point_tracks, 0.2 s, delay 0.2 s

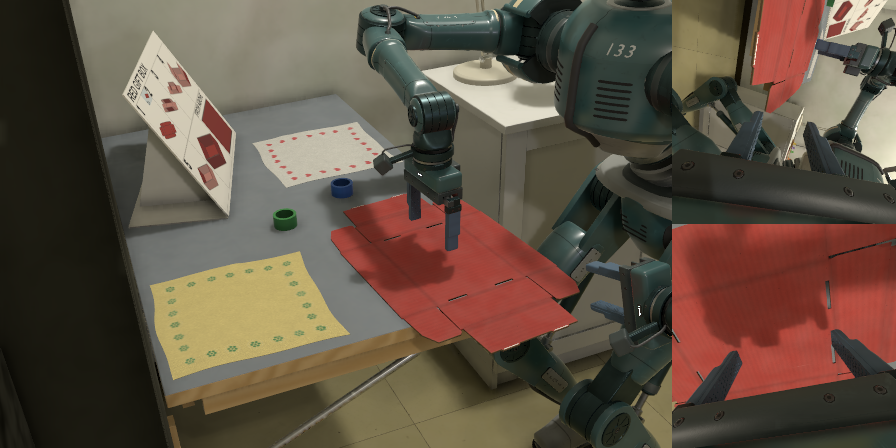R 164 6 1328, 6 87 49, -42 -42 80, 110. L 384 93 1140, -38 -15 91, -19 -95 -24, 51. Base. Camera 1488, -7 -87 -49
0: (431.4, 162.3, 1.269)
1: (452.1, 243.2, 1.275)
2: (412.4, 210.7, 1.380)
10: (660.5, 306.7, 1.030)
11: (595.2, 263.5, 1.131)
12: (600.6, 308.7, 1.148)
base: (0.000, 0.000, 0.000)

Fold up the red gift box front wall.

0: (431.8, 163.2, 1.269)
1: (452.6, 244.0, 1.275)
2: (412.9, 211.5, 1.380)
10: (660.0, 308.9, 1.033)
11: (595.2, 264.4, 1.133)
12: (600.1, 309.2, 1.151)
